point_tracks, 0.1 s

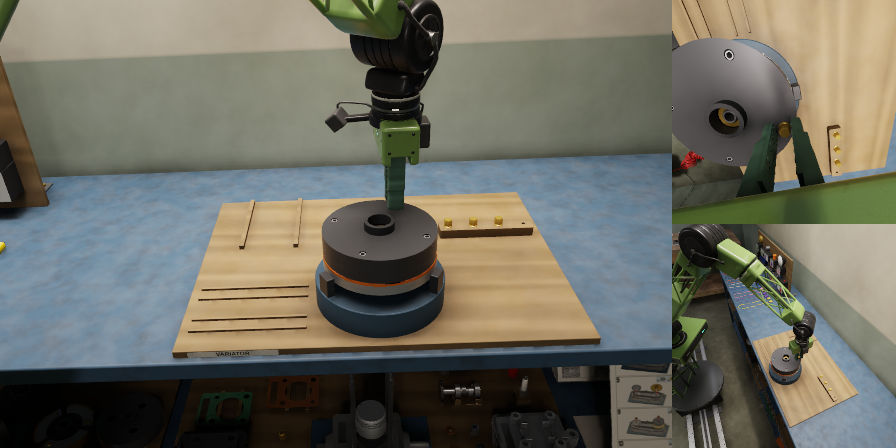R 84 -28 839, 4 86 51, -6 -51 86, 19. Base. Camera 538, -4 -86 -51
0: (394.3, 125.4, 0.778)
1: (395.2, 210.6, 0.823)
2: (391.2, 197.5, 0.856)
base: (0.000, 0.000, 0.000)

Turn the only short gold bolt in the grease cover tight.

0: (394.3, 125.4, 0.778)
1: (395.0, 210.6, 0.823)
2: (391.4, 197.5, 0.856)
